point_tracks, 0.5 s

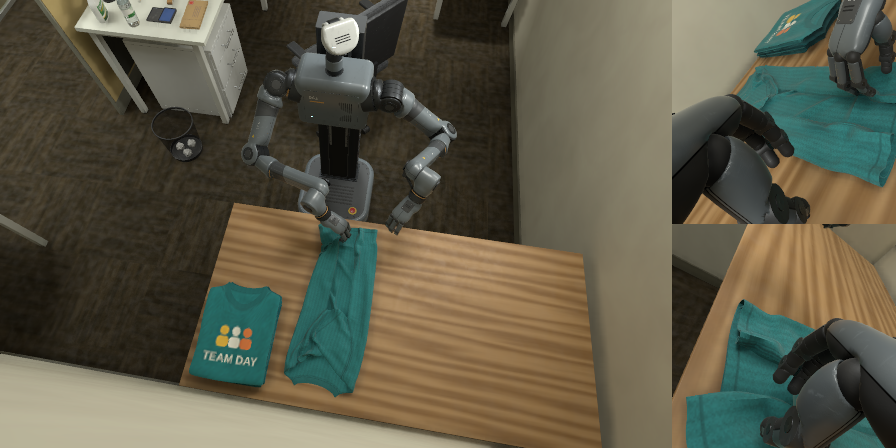R 12 28 1630, 0 41 91, 88 43 -19, 33, tips 17 22 123, 26 72 125, 6 72 124, -15 72 121. L 231 -8 1532, -7 47 88, 67 -63 39, 41, tips 17 -18 124, 26 -75 125, 6 -76 125, -15 -76 121. Base. Camera 1557, 0 -41 -91
0: (338.2, 217.4, 1.520)
1: (332.2, 226.9, 1.635)
2: (343.7, 232.5, 1.625)
3: (0.017, 0.022, 0.123)
4: (0.026, 0.072, 0.125)
5: (0.006, 0.072, 0.124)
6: (-0.015, 0.072, 0.121)
10: (401.3, 205.3, 1.427)
11: (399.5, 216.1, 1.544)
12: (389.8, 226.1, 1.520)
13: (0.017, -0.018, 0.124)
14: (0.026, -0.075, 0.125)
15: (0.006, -0.076, 0.125)
16: (-0.015, -0.076, 0.121)
base: (0.000, 0.000, 0.000)

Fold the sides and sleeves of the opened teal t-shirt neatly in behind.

0: (328.3, 214.6, 1.520)
1: (324.1, 222.9, 1.637)
2: (333.1, 231.4, 1.622)
3: (0.017, 0.021, 0.123)
6: (-0.015, 0.072, 0.120)
16: (-0.015, -0.075, 0.121)
